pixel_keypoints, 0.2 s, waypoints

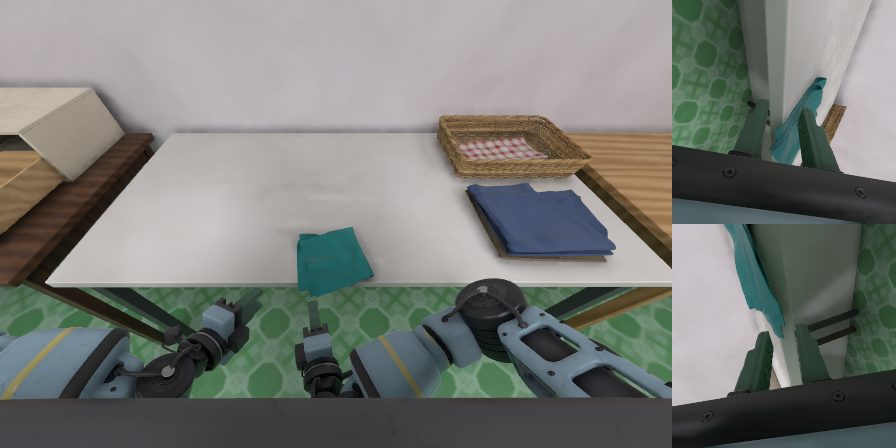R -50 198 535, -19 -52 83, 6 84 54, 24. L -180 170 530, 33 -33 89, 18 -90 -40, 30. Base. Head 0 50. Camera 545, 0 -64 -77

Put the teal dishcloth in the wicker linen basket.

R483702514 L377673500 B500500500
